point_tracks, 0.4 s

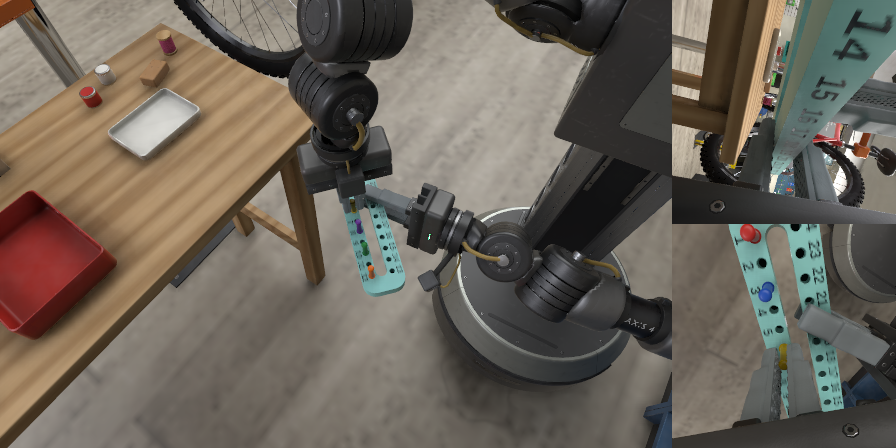R 24 -33 623, 13 50 86, 97 -24 -1, 7. L 54 -41 662, -88 -38 30, -8 -50 -86, 16. Camera 612, -4 -51 -86
0: (341.7, 147.0, 0.520)
1: (342.2, 202.8, 0.623)
2: (360.5, 198.3, 0.622)
10: (443.6, 226.1, 0.626)
11: (369.6, 190.0, 0.646)
12: (369.7, 203.1, 0.677)

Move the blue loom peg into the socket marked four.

0: (347.1, 142.8, 0.517)
1: (345.4, 199.4, 0.620)
2: (359.1, 196.4, 0.620)
10: (443.6, 225.1, 0.624)
11: (369.5, 191.1, 0.649)
12: (369.3, 198.6, 0.667)
